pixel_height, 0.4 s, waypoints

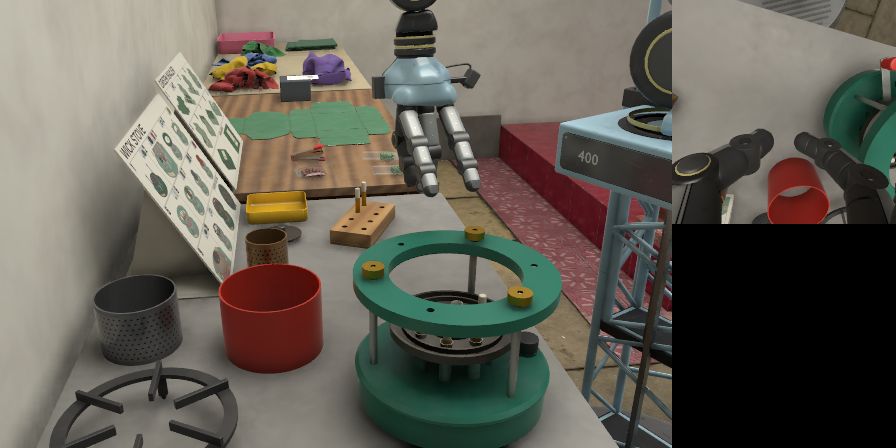R 115 324 945, 3 99 -10, 26 -11 -96, 20, tips 0 -23 176, 30 124 157, 0 21 178, -30 124 157. Base. Camera 540, -1 39 92, 100 3 0

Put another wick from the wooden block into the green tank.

R398168196501560501501t500499500i500500500m500500500r500500500 B500500500
